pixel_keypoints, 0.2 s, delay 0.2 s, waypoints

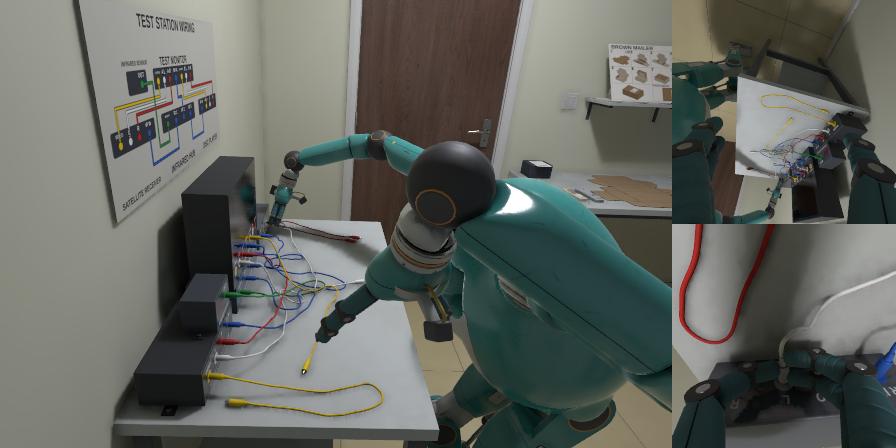R -221 -1 1487, -35 89 29, 6 33 -94, 4, tips 0 -12 130, 12 8 130, -12 10 133. L 59 125 522, -15 67 73, -97 6 -26, 126, tips 0 75 145, 12 -74 147, -12 -74 147. Base. Camera 613, 4 -92 -38

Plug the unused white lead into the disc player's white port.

R447451499437496496436498503t500516489i500489493m500483490 L573564501488662502599641500 B500500500
